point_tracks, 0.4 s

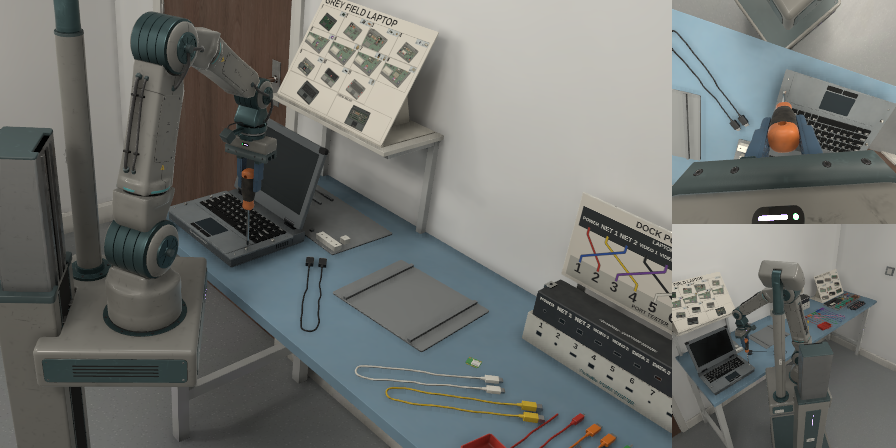R -203 -94 1793, -9 89 46, -89 -28 37, 31. Base. Camera 1013, 8 -87 -48
0: (250.4, 134.9, 1.738)
1: (257.8, 185.8, 1.784)
2: (239.3, 180.1, 1.803)
base: (0.000, 0.000, 0.000)

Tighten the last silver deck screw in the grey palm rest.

0: (246.8, 134.6, 1.739)
1: (255.0, 181.5, 1.802)
2: (238.3, 184.0, 1.784)
